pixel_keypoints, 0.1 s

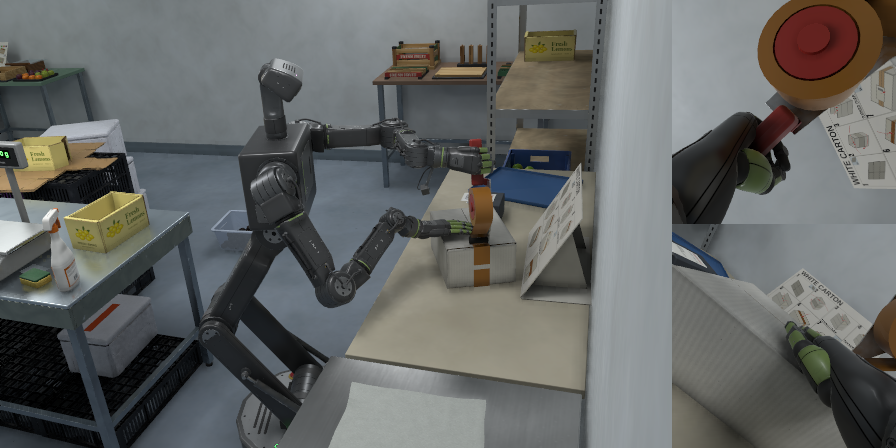R 348 73 2029, 50 73 46, 83 -55 -3, 25, tips 52 105 74, 26 141 100, 4 148 107, -18 140 103, -40 123 85. L 454 -172 1899, 88 -9 46, -46 -28 84, 0, tips 9 -50 117, 20 -38 103, 5 -36 71, -9 -31 67, -20 -33 78. Base. Camera 1845, -9 -90 -42

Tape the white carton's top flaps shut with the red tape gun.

R574498497584547498598532498t502500500i500502497m500504496r500505495l500500500 L622419503652413503656415503t500488495i500504498m500500499r499499495l501498499 B500500500
